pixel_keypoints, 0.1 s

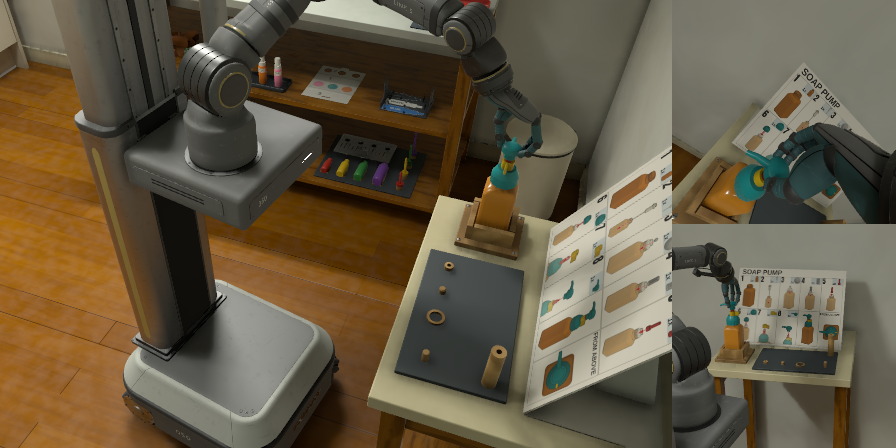R 299 -131 1056, -2 74 68, 86 36 -37, 23, tips 14 21 104, 21 56 105, 5 57 104. Base. Camera 812, 3 -74 -68

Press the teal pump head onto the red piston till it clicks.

R689299507665387504681395510t503531487i496482494m499486495 B500500500
